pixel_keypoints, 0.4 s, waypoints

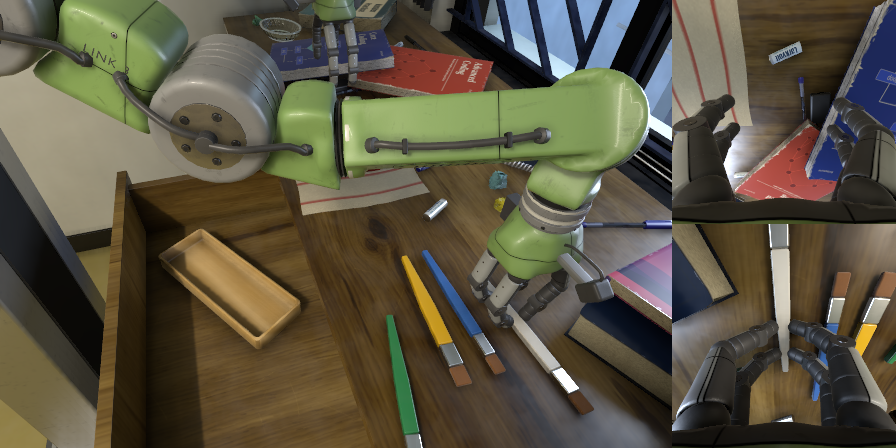R 211 98 536, 0 72 69, -94 24 -25, 10, tips 18 -13 146, 18 13 146, -18 11 146, -18 -11 147. L -4 -315 860, 0 72 69, -27 -67 69, 110, tips 18 63 147, 18 -63 147, -18 -63 147, -18 63 147. Base. Camera 1256, 0 -72 -69

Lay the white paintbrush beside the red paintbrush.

R702464465676574467661579473t500510496i500484493m500484493r500516492 L497163500489241502507283497t500500500i500500500m500500500r500500500 B500500500
